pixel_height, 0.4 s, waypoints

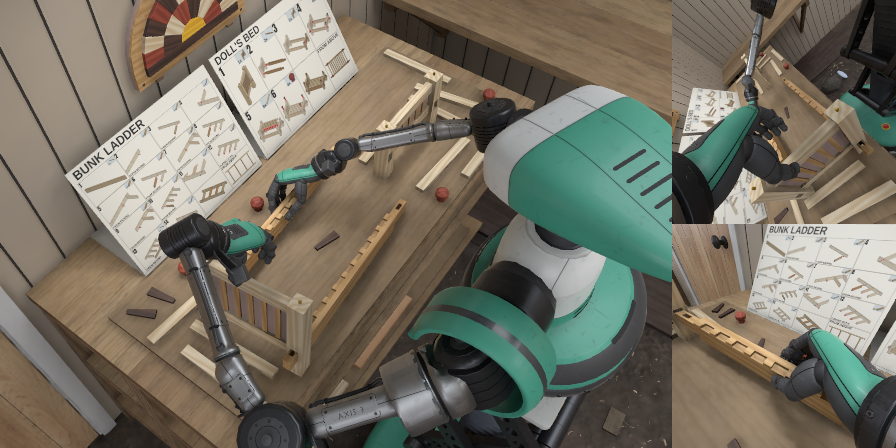R -133 1253 916, -29 81 -51, -94 -13 32, 18, tips 17 29 124, 20 64 126, 3 60 126, -13 57 122, -28 56 109. L -159 1037 629, -2 100 -3, -67 -4 -74, 55, tips 15 -12 124, 21 -82 125, 4 -82 125, -13 -82 121, -28 -84 109. Base. Camera 1320, 0 82 58, 100 0 0

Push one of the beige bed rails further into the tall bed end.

R280211070499500500485t501529489i500485496m501490496r501496499l500501500 L251268284500500500501t501500501i500501500m500500500r500500500l500501500 B500500500
